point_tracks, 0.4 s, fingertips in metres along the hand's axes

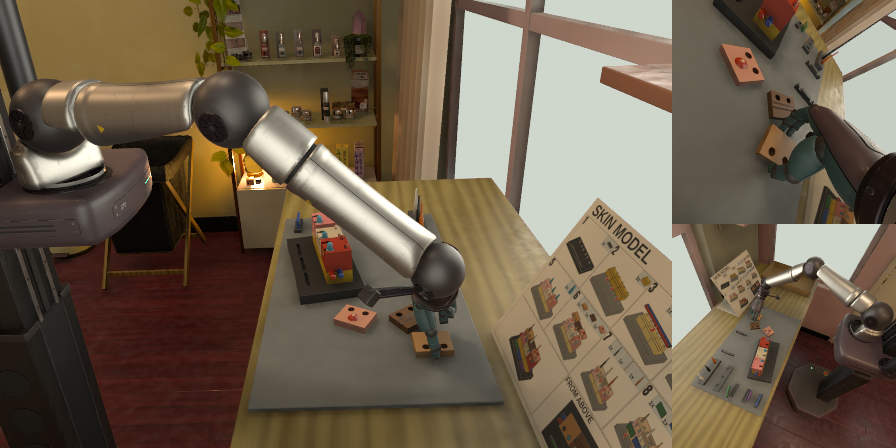R 166 200 923, 21 88 43, -2 -43 90, 53, tips 15 13 124, 24 80 125, 6 81 126, -10 40 66, -22 39 59. Base. Camera 615, -4 -90 -43
0: (420.4, 280.2, 0.871)
1: (434.5, 351.1, 0.890)
2: (426.6, 324.8, 0.956)
3 thumb: (0.015, 0.013, 0.124)
4 index: (0.024, 0.080, 0.125)
5 middle: (0.006, 0.081, 0.126)
6 ring: (-0.010, 0.040, 0.066)
7 little: (-0.022, 0.039, 0.059)
base: (0.000, 0.000, 0.000)

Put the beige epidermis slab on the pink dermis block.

0: (420.3, 282.1, 0.873)
1: (433.4, 349.6, 0.899)
2: (427.5, 329.4, 0.949)
3 thumb: (0.015, 0.023, 0.123)
4 index: (0.023, 0.075, 0.125)
5 middle: (0.006, 0.074, 0.126)
7 little: (-0.021, 0.039, 0.058)
